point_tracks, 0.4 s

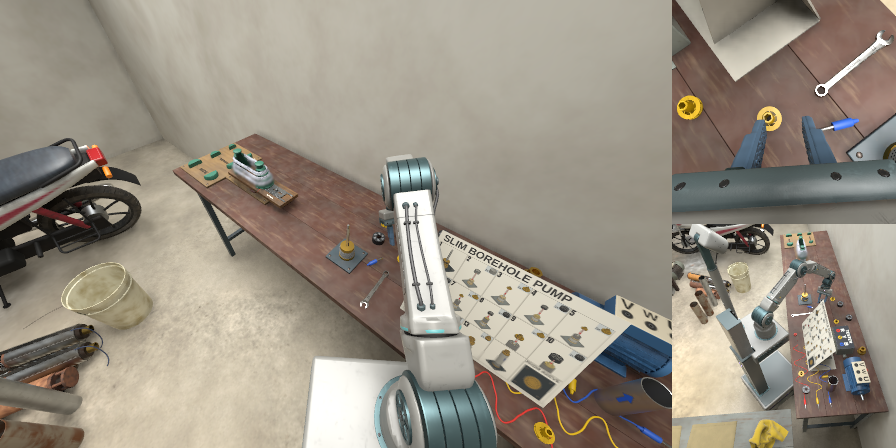R 227 60 896, 15 95 29, -95 22 -21, 38. Base. Camera 793, 0 -69 -73
0: (394.3, 207.7, 0.862)
1: (404.2, 237.5, 0.902)
2: (389.9, 241.2, 0.890)
base: (0.000, 0.000, 0.000)

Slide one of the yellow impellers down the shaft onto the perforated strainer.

0: (402.4, 215.6, 0.873)
1: (412.0, 244.5, 0.914)
2: (398.1, 248.5, 0.901)
